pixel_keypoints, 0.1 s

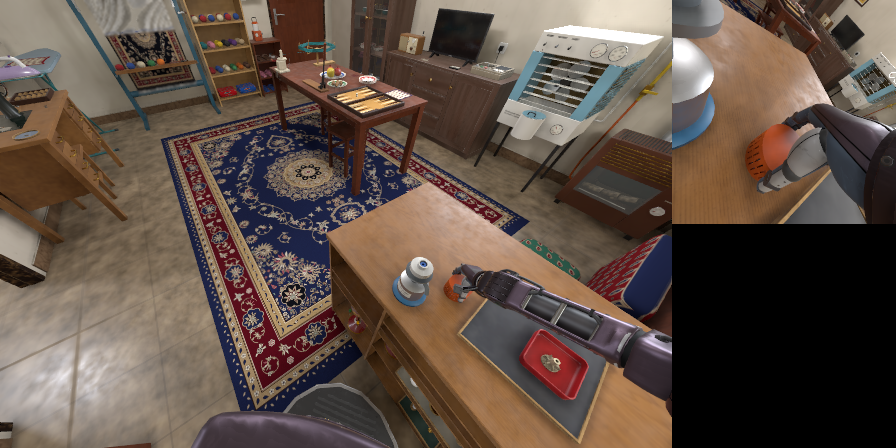R 370 186 674, 0 67 75, 23 -73 65, 75, tips 13 -4 105, 20 83 106, 5 85 105, -8 34 55, -18 33 50. Base. Camera 669, 0 -66 -75

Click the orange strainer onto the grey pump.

R640560503623612508619573499t500503500i500497500m500496500r500500500l500500500 B500500500
